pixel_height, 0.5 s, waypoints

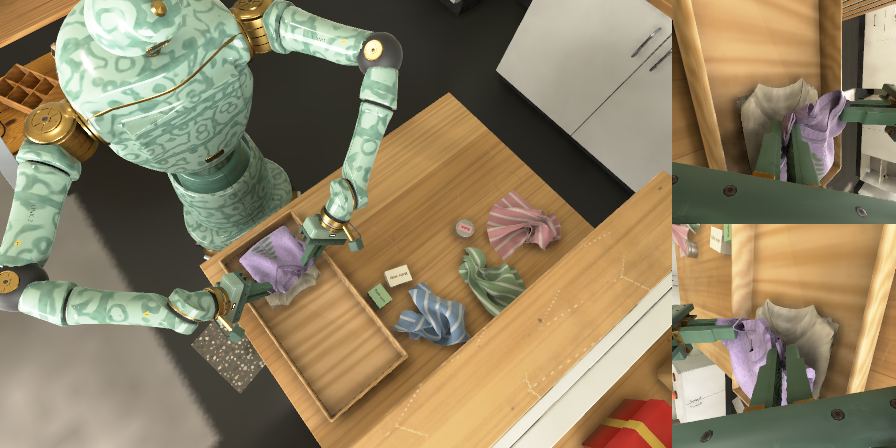R -174 931 177, 63 70 34, -36 65 -67, 7. L -75 937 249, -47 71 -53, -75 -63 -19, 7. Base. Camera 1011, -1 94 34, 100 1 0

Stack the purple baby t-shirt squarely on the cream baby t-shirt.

R269296055509502519499 L311266050522497504499 B500500500
